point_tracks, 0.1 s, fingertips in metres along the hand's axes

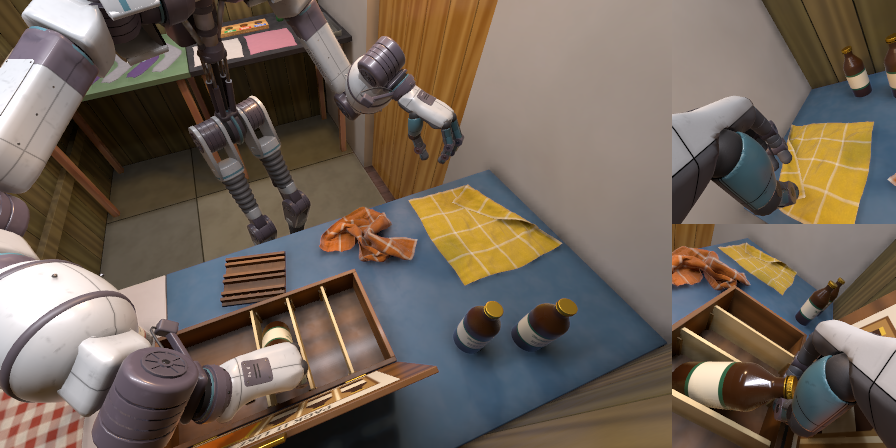R -90 279 544, 7 62 78, 94 -31 16, 0, tips 22 46 150, 26 64 152, 9 55 79. L 248 -177 780, 26 68 68, -84 -18 51, 26, tips 21 -35 153, 30 -81 155, 6 -81 154. Base. Camera 717, -6 -61 -79
0: (267.8, 362.7, 0.450)
1: (278.7, 382.9, 0.542)
2: (289.6, 378.5, 0.545)
3 thumb: (0.022, 0.046, 0.150)
4 index: (0.026, 0.064, 0.152)
5 middle: (0.009, 0.055, 0.079)
10: (430.3, 109.1, 0.698)
11: (423.6, 152.7, 0.792)
12: (441.8, 153.9, 0.768)
13 thumb: (0.021, -0.035, 0.153)
14 index: (0.030, -0.081, 0.155)
15 middle: (0.006, -0.081, 0.154)
base: (0.000, 0.000, 0.000)

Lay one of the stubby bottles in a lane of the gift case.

0: (271.1, 365.9, 0.469)
1: (280.8, 384.2, 0.561)
2: (291.3, 380.0, 0.565)
3 thumb: (0.024, 0.054, 0.148)
4 index: (0.027, 0.056, 0.150)
5 middle: (0.009, 0.056, 0.079)
10: (430.2, 109.0, 0.698)
11: (423.6, 152.6, 0.792)
12: (441.8, 153.8, 0.768)
14 index: (0.030, -0.082, 0.155)
15 middle: (0.006, -0.082, 0.154)
